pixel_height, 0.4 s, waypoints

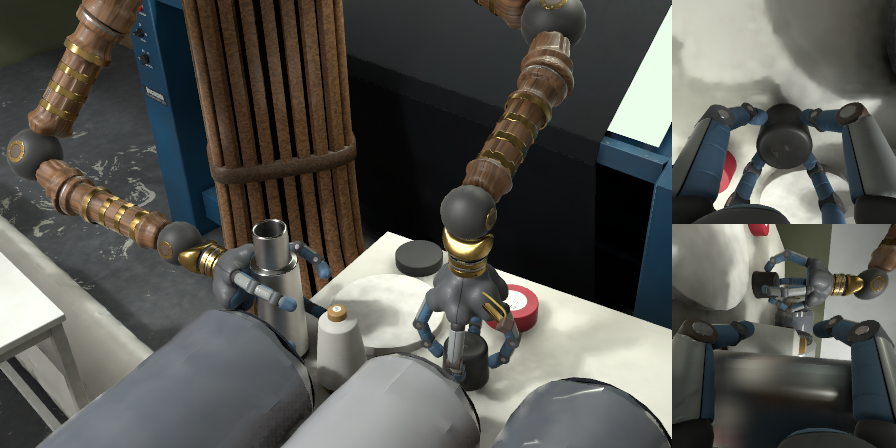R -122 885 1076, 82 14 -56, -31 -70 -64, 117, tips 0 -69 179, 68 0 179, 0 68 179, -68 0 179. L 146 961 1024, 0 100 -1, -37 -1 -93, 71, tips 0 45 179, 44 -1 179, 0 -46 179, -47 0 179. Camera 1011, -4 55 83, 100 8 0

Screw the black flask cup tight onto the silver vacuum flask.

R303307127501501499485t500509500i492500500m500492500r508500500 L465352051500501500485t500471486i459500478m500543477r543499478
